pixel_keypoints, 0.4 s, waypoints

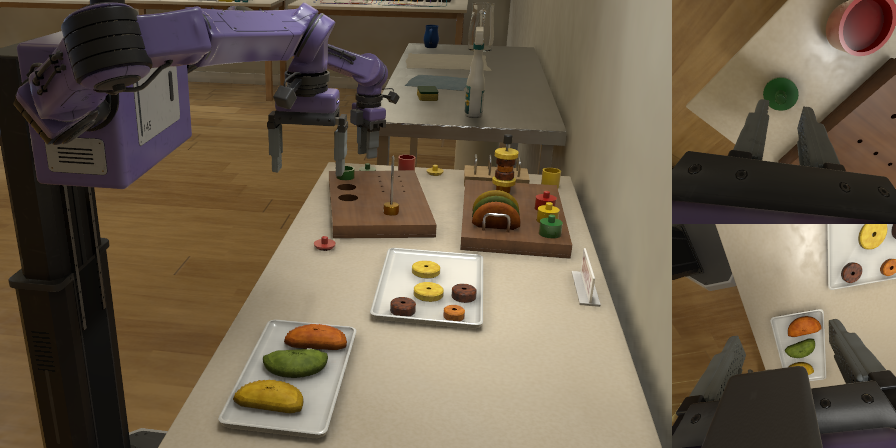R -45 -96 1231, 0 92 39, 99 7 -15, 94. L 83 -191 1981, -1 92 38, 49 34 -80, 34. Base. Camera 649, 1 -92 -39

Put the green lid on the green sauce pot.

R471302500 L531343510536412510525404510
